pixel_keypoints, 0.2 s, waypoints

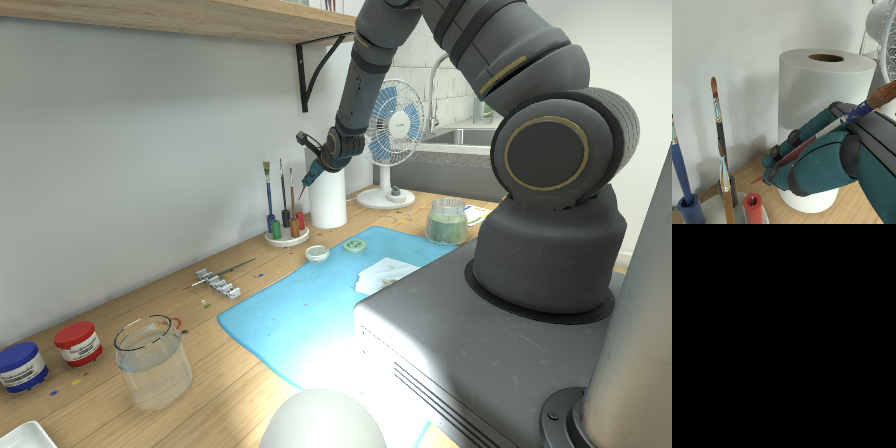R -76 -110 813, -61 60 51, 26 -46 85, 0, tips 12 33 105, 20 42 105, 6 46 105. Base. Camera 1128, -6 -92 -39

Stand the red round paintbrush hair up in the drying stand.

R495376495470435492473431493t501505499i500500500m500500500 B500500500
